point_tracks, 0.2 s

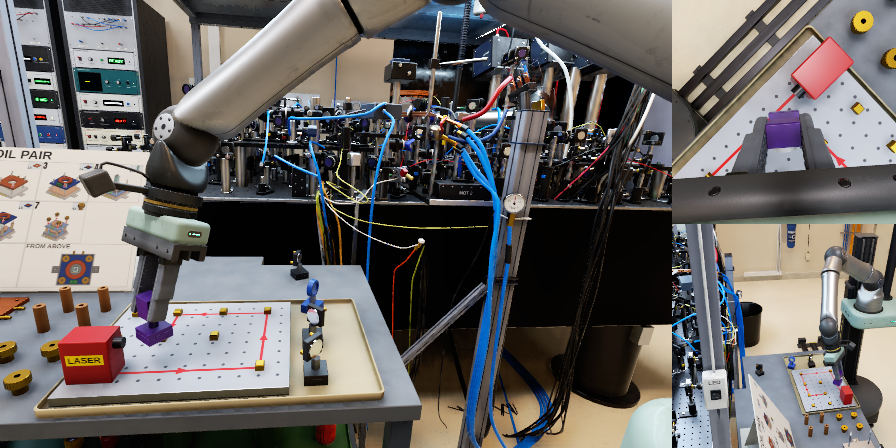R -238 106 436, -22 98 0, -84 -19 51, 27. Camera 334, 4 -96 -27
0: (168.6, 214.2, 0.436)
1: (159.1, 311.8, 0.424)
2: (138.6, 300.3, 0.449)

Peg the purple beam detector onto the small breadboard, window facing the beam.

0: (166.0, 208.1, 0.450)
1: (155.1, 300.1, 0.443)
2: (143.6, 296.3, 0.451)
